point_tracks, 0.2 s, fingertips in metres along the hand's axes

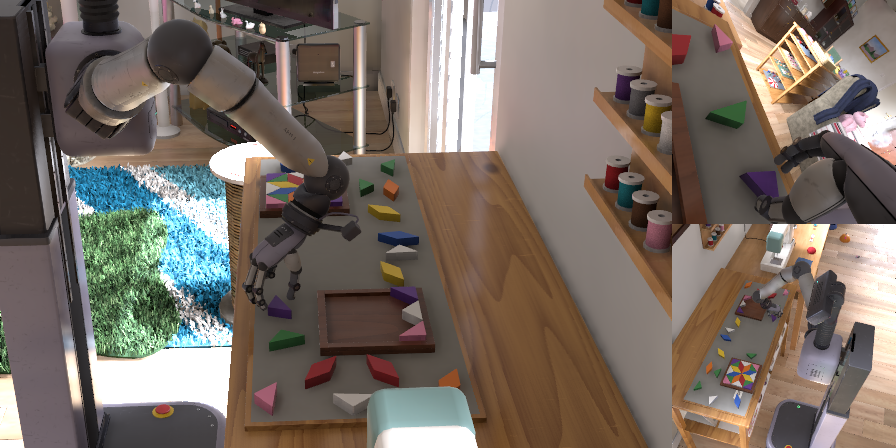R -93 113 1592, 1 90 44, -88 21 -42, 36, tips 13 15 104, 20 63 105, 5 64 106, -8 34 55. Base. Camera 839, -1 -90 -44
0: (272.5, 226.8, 1.540)
1: (291.5, 292.0, 1.604)
2: (258.5, 300.9, 1.581)
3 thumb: (0.013, 0.015, 0.104)
4 index: (0.020, 0.063, 0.105)
5 middle: (0.005, 0.064, 0.106)
6 ring: (-0.008, 0.034, 0.055)
base: (0.000, 0.000, 0.000)

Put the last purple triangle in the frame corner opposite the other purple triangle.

0: (272.8, 232.7, 1.544)
1: (292.0, 297.4, 1.609)
2: (258.9, 306.4, 1.585)
4 index: (0.020, 0.064, 0.105)
